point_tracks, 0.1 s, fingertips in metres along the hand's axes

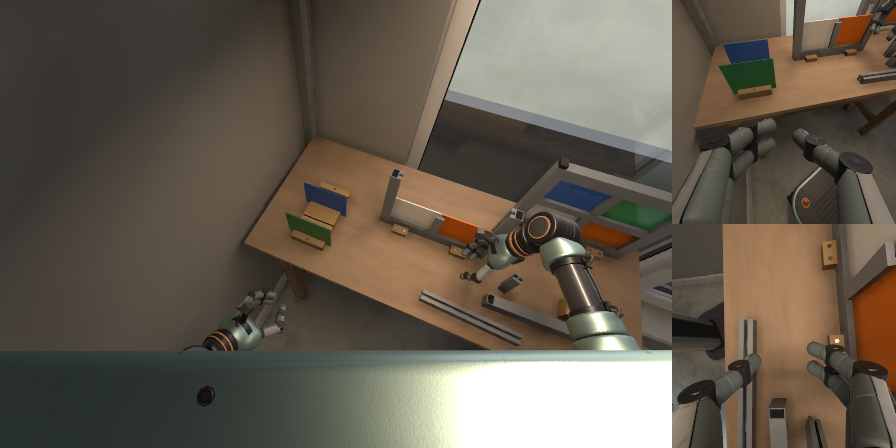R 350 109 808, -36 40 85, 41 -75 52, 50, tips 0 -34 145, 12 33 146, -12 33 146. L -142 187 708, 45 -26 85, 78 57 -24, 18, tips 0 18 145, 12 -17 146, -12 -17 146. Base. Head 0 61. Camera 1684, 0 -49 -87
0: (503.9, 249.2, 0.707)
1: (464.1, 274.8, 0.790)
2: (468.9, 253.3, 0.827)
3 thumb: (0.000, -0.034, 0.145)
4 index: (0.012, 0.033, 0.146)
5 middle: (-0.012, 0.033, 0.146)
10: (236.4, 332.5, 0.605)
11: (280.0, 308.5, 0.703)
12: (268.0, 298.1, 0.712)
13 thumb: (0.000, 0.018, 0.145)
14 index: (0.012, -0.017, 0.146)
15 middle: (-0.012, -0.017, 0.146)
base: (0.000, 0.000, 0.000)
head: (-0.001, 1.063)

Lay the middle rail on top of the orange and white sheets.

0: (510.5, 274.8, 0.704)
1: (468.9, 295.9, 0.790)
2: (474.1, 273.0, 0.824)
10: (236.4, 332.8, 0.605)
11: (280.0, 308.6, 0.703)
12: (268.0, 298.3, 0.712)
